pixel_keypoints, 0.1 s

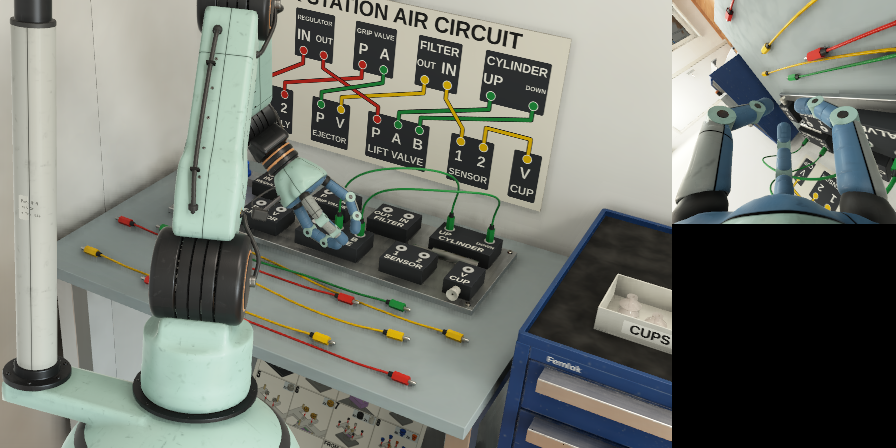R 11 18 1635, 64 77 0, 15 -13 98, 29, tips 0 -22 147, 19 11 147, -19 11 147. Base. Camera 934, 6 -87 -49

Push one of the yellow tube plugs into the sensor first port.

R465452488512533490511534487t500500500i501500500m500500500 B500500500
